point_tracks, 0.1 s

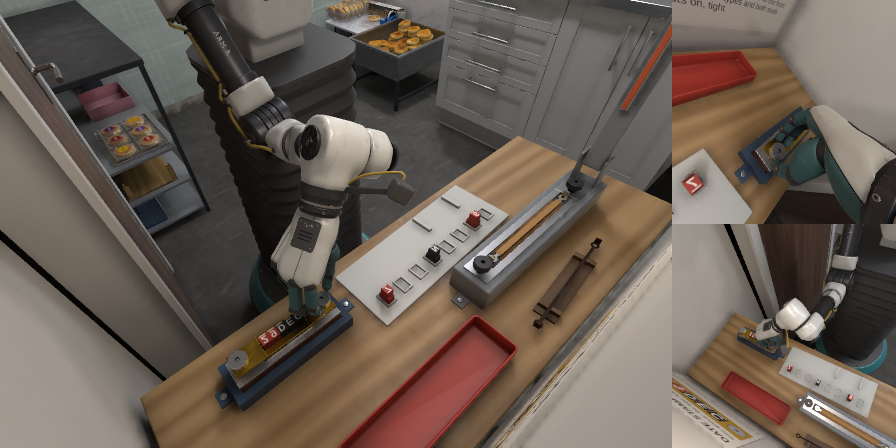R -24 108 549, 8 67 74, -46 68 -57, 27, tips 14 24 124, 24 67 126, 6 66 125, -10 43 56, -22 42 51. Base. Camera 551, -8 -68 -73
0: (308.6, 244.4, 0.460)
1: (326.5, 282.6, 0.562)
2: (311.2, 307.7, 0.535)
3: (0.014, 0.024, 0.124)
4: (0.024, 0.067, 0.126)
5: (0.006, 0.066, 0.125)
6: (-0.010, 0.043, 0.056)
7: (-0.022, 0.042, 0.051)
base: (0.000, 0.000, 0.000)

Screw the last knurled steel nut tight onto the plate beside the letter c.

0: (307.7, 244.2, 0.460)
1: (318.5, 280.4, 0.566)
2: (317.5, 311.2, 0.530)
3: (0.015, 0.023, 0.124)
4: (0.024, 0.071, 0.126)
5: (0.006, 0.070, 0.125)
6: (-0.010, 0.041, 0.062)
7: (-0.022, 0.040, 0.056)
